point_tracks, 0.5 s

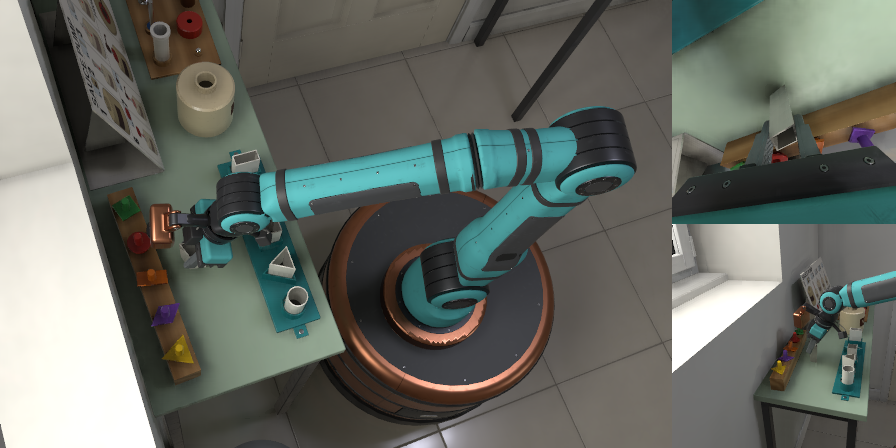R -266 54 1403, -53 39 75, 19 92 -34, 28. Camera 1401, 16 -37 -91
0: (216.0, 227.1, 1.312)
1: (187.2, 240.2, 1.411)
2: (190.6, 264.9, 1.395)

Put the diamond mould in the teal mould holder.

0: (228.3, 203.9, 1.287)
1: (197.7, 224.4, 1.382)
2: (203.8, 244.7, 1.370)
